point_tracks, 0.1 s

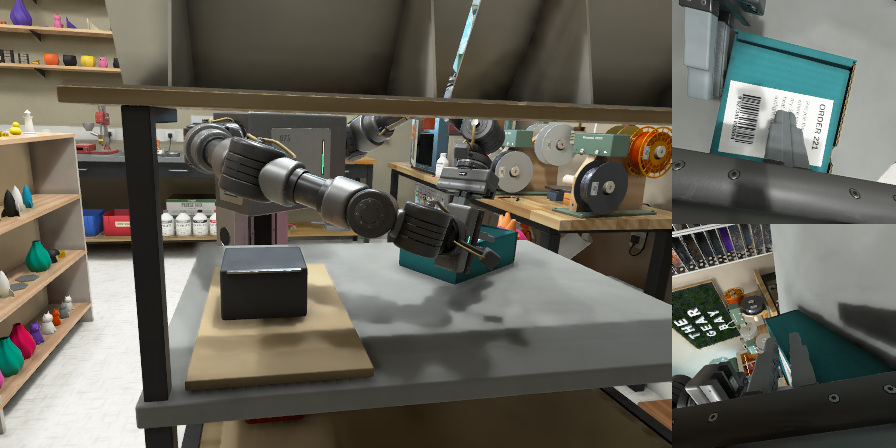R 279 38 823, 71 14 69, -23 97 4, 13. L 239 6 897, -32 94 -9, -66 -15 73, 0. Base. Camera 289, 3 -97 -23
0: (450.5, 235.6, 0.740)
1: (486.5, 234.8, 0.822)
2: (482.1, 252.0, 0.824)
10: (469.8, 171.1, 0.908)
11: (448.4, 225.2, 0.905)
12: (456.8, 226.8, 0.890)
base: (0.000, 0.000, 0.000)

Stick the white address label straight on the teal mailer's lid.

0: (450.8, 235.9, 0.740)
1: (486.7, 235.1, 0.822)
2: (482.3, 252.2, 0.823)
10: (472.7, 172.3, 0.904)
11: (451.2, 226.7, 0.901)
12: (459.7, 228.3, 0.886)
